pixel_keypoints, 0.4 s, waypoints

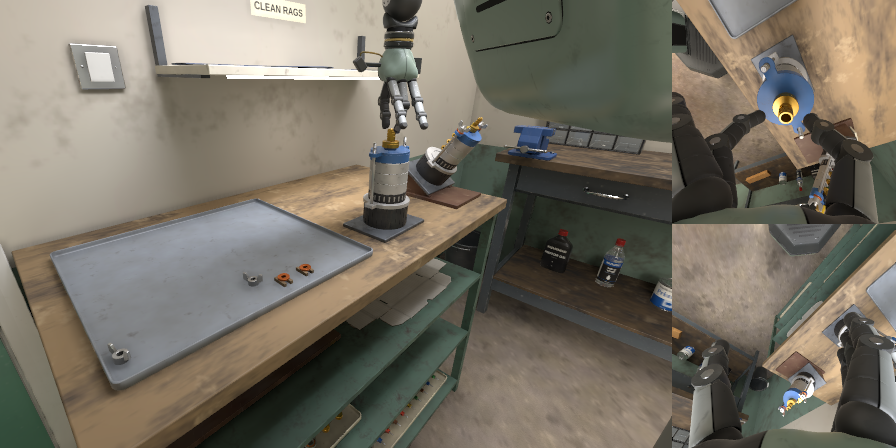R 395 -257 552, -2 92 40, -100 -1 -2, 126, tips 0 -75 145, 23 74 147, 0 74 147, -23 74 147. L 124 -223 743, -2 92 40, -26 -39 88, 44, tips 0 32 145, 23 -103 129, 0 -29 147, -23 -101 131. Base. Camera 343, 2 -92 -40

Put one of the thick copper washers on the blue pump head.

R761140498780267498693265498 L537247406526344403543347424t500493500i500501500m500508499r500498498 B500500500
